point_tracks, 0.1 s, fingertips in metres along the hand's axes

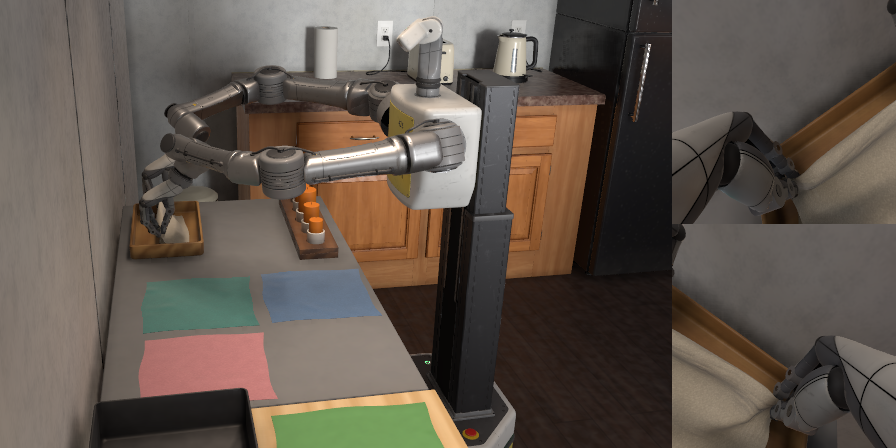R -511 -63 2222, -2 93 38, -98 6 -20, 0, tips 17 43 134, 26 54 136, 5 53 134, -11 51 131. L -471 14 2038, -2 92 38, 98 -6 20, 0, tips 17 -41 134, 26 -54 136, 9 -54 135, -11 -52 132. Base. Camera 853, 3 -93 -38
0: (155.6, 161.7, 2.177)
1: (161.8, 201.1, 2.224)
2: (154.7, 201.5, 2.220)
3 thumb: (0.017, 0.043, 0.134)
4 index: (0.026, 0.054, 0.136)
5 middle: (0.005, 0.053, 0.134)
6 ring: (-0.011, 0.051, 0.131)
10: (154.4, 185.8, 1.992)
11: (161.5, 228.2, 2.040)
12: (153.8, 228.7, 2.036)
13 thumb: (0.017, -0.041, 0.134)
14 index: (0.026, -0.054, 0.136)
15 middle: (0.009, -0.054, 0.135)
16 ring: (-0.011, -0.052, 0.132)
base: (0.000, 0.000, 0.000)

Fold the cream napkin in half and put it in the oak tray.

0: (156.4, 159.7, 2.176)
1: (162.3, 199.2, 2.223)
2: (155.2, 199.5, 2.219)
3 thumb: (0.022, 0.083, 0.112)
4 index: (0.018, 0.030, 0.123)
5 middle: (0.005, 0.043, 0.129)
6 ring: (-0.011, 0.052, 0.131)
10: (155.8, 183.5, 1.992)
11: (162.4, 226.1, 2.039)
12: (154.7, 226.5, 2.034)
13 thumb: (0.022, -0.080, 0.113)
14 index: (0.019, -0.031, 0.124)
15 middle: (0.006, -0.042, 0.129)
